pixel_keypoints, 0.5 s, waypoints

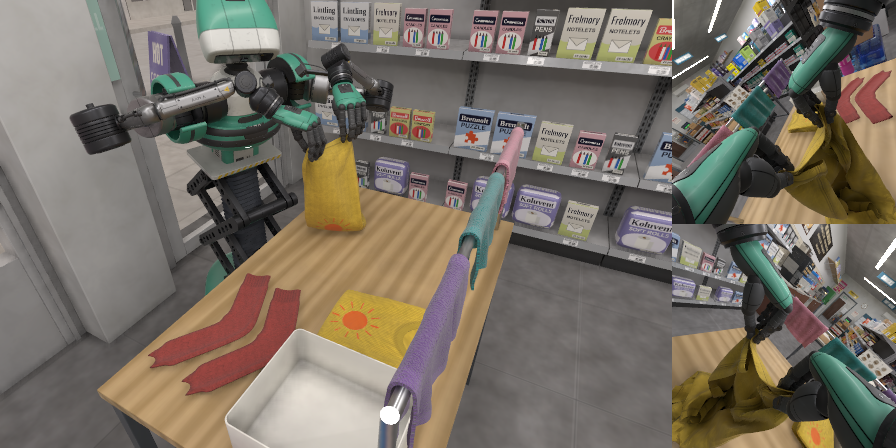R -57 -175 992, 23 83 51, 97 -14 -21, 0, tips 16 39 126, 21 55 126, 3 53 126, -13 47 122, -27 49 109. L 23 -231 1055, 7 93 37, -24 -34 91, 0, tips 13 -40 125, 21 -52 126, 4 -53 125, -12 -47 122, -28 -49 109. Base. Camera 666, -2 -84 -55

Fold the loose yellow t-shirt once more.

R468323492479394491484393493t501519493i499488496m501496498r500500500l500500500 L511298494513368493515370493t503483494i499510496m501505498r500500500l500500500 B500500500
